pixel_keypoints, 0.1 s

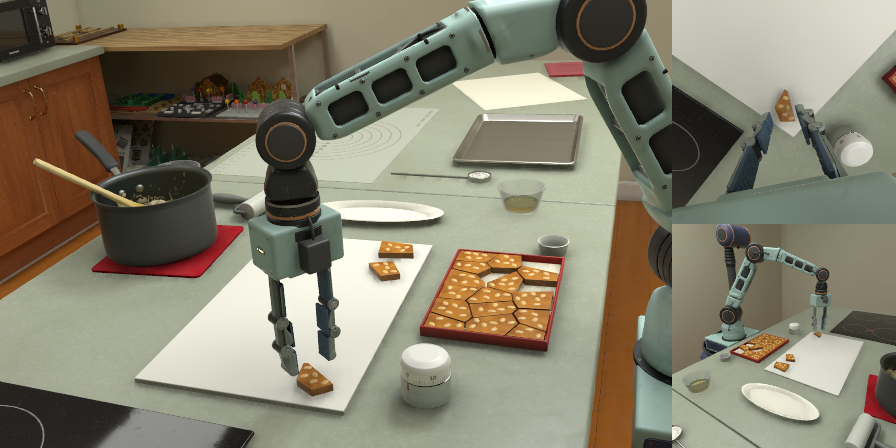R -36 156 940, 7 92 39, 83 -27 48, 42. Base. Camera 574, -8 -92 -39

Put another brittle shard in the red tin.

R462562503 B500500500
